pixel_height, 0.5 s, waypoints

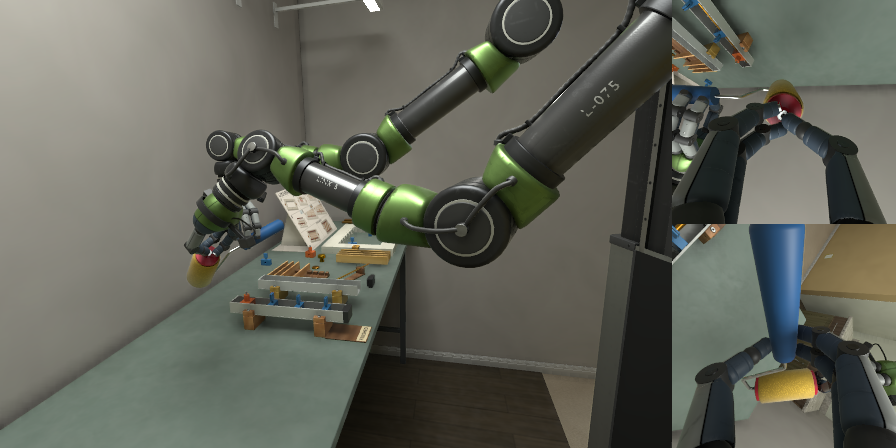R -209 226 871, 39 70 -60, 44 -72 -54, 22, tips 0 -20 144, 12 19 146, -12 18 147. L -257 208 733, -42 72 55, -65 18 -74, 0, tips 0 6 143, 12 -11 147, -12 -2 143. Base. Camera 507, -1 23 97, 100 4 0

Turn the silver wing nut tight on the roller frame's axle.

R248237281499499500485t500529486i500473487m500472486 L208248299498503503500t500478487i500531481m500514492 B500500500
